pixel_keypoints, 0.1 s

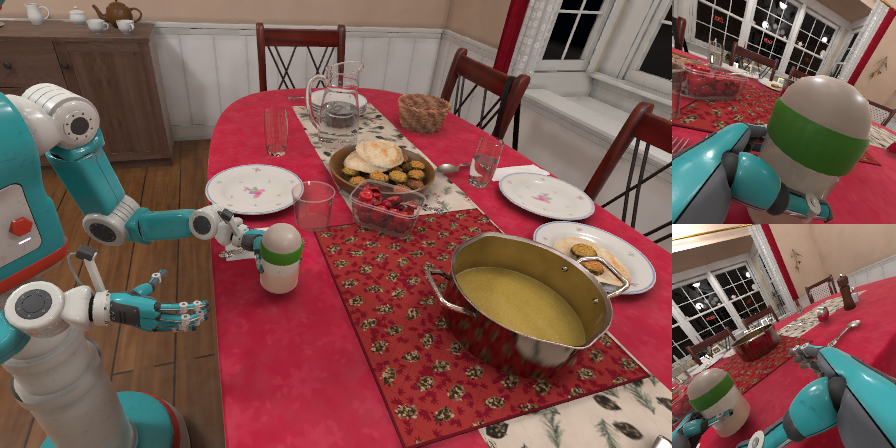R -210 89 545, 60 -28 75, 78 40 -47, 63, tips 10 -17 77, 14 78 77, 3 78 78, -8 79 75, -19 77 62. L -97 70 699, 50 72 -49, -84 27 -46, 62, tips 13 9 81, 14 -63 83, 2 -63 83, -9 -62 80, -18 -59 72. Camera 1298, 7 -81 -58

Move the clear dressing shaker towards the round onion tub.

R258656500t500500500i500500500m500500500l500500500 L421482509446556530473532533t501447493i500529497m501520497r500506500l500504501
